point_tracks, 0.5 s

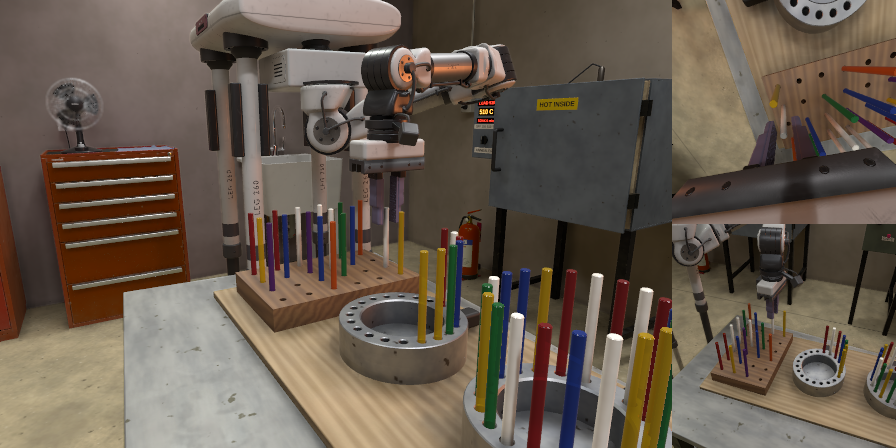R 81 -13 725, 1 97 23, -89 12 -44, 22. Base. Camera 289, -2 -97 -23
0: (386.5, 139.2, 0.697)
1: (396.3, 213.3, 0.735)
2: (374.2, 216.1, 0.716)
base: (0.000, 0.000, 0.000)

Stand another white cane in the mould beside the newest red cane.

0: (386.2, 138.8, 0.698)
1: (390.4, 213.7, 0.730)
2: (379.8, 215.0, 0.721)
